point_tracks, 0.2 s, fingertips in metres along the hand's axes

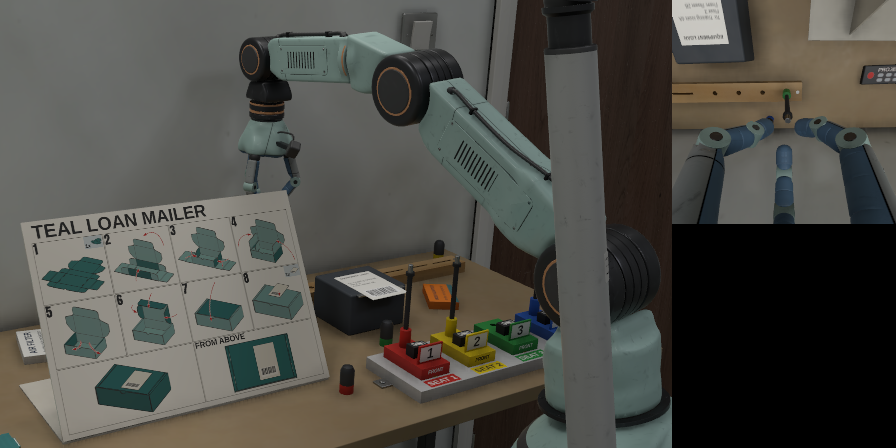R -124 -37 1776, -4 95 30, -100 -2 -7, 26, tips 0 -21 147, 18 11 146, -18 11 147. Base. Camera 702, 5 -95 -30
0: (265.4, 134.3, 1.741)
1: (277.1, 202.1, 1.778)
2: (250.7, 201.5, 1.775)
3 thumb: (0.000, -0.021, 0.147)
4 index: (0.018, 0.011, 0.146)
5 middle: (-0.018, 0.011, 0.147)
base: (0.000, 0.000, 0.000)

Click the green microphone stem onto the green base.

0: (264.6, 140.7, 1.744)
1: (276.0, 208.2, 1.782)
2: (249.6, 207.5, 1.778)
3 thumb: (0.000, -0.020, 0.147)
4 index: (0.019, 0.011, 0.147)
